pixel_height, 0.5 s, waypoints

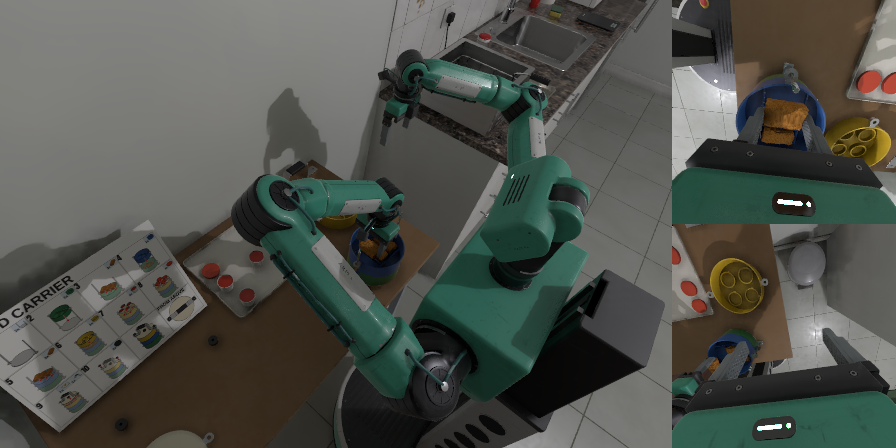R 239 723 947, -1 100 0, 65 0 76, 110. L 174 889 643, 0 100 0, -73 -1 69, 56. Base. Camera 1034, 6 78 63, 100 -8 0

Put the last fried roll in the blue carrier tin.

R394131310 L369250118500500500499 B500500500
